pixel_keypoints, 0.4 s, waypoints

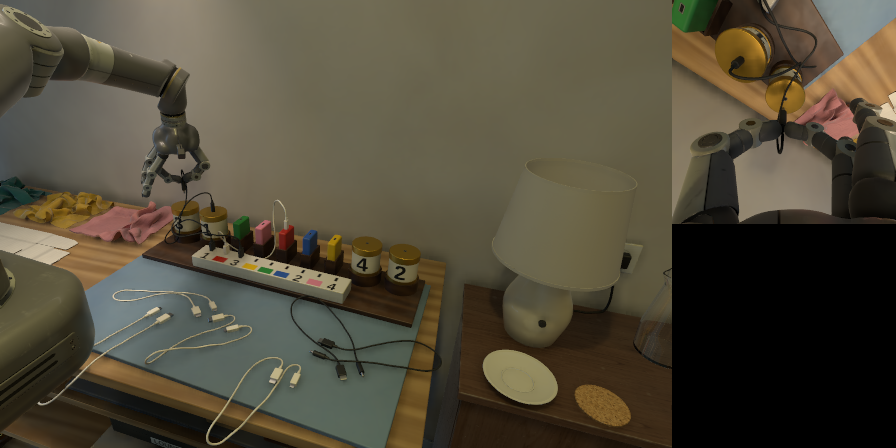R -427 -120 1148, -12 77 63, -93 14 -35, 3, tips 0 -15 159, 30 95 177, 0 11 161, -30 95 176. Base. Camera 627, 4 -89 -45

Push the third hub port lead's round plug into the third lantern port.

R340390513349445512343446515t500506496i500499500m500490494r500499501 B500500500
